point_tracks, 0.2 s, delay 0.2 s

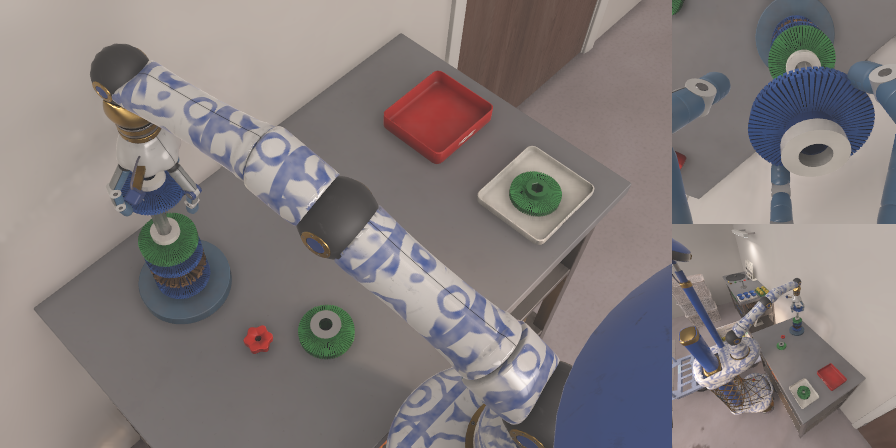R -260 -51 1141, 1 53 85, -84 -45 29, 100, tips 0 -52 147, 54 27 147, -55 28 147. Base. Camera 1232, -3 -54 -84
0: (145.0, 139.8, 1.039)
1: (194.3, 206.8, 1.123)
2: (132.7, 172.3, 1.159)
3: (0.000, -0.052, 0.147)
4: (0.054, 0.027, 0.147)
5: (-0.055, 0.028, 0.147)
base: (0.000, 0.000, 0.000)

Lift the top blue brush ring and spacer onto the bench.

0: (189.3, 114.3, 1.070)
1: (228.7, 178.8, 1.159)
2: (174.9, 149.0, 1.187)
4: (0.043, 0.024, 0.147)
5: (-0.044, 0.026, 0.148)
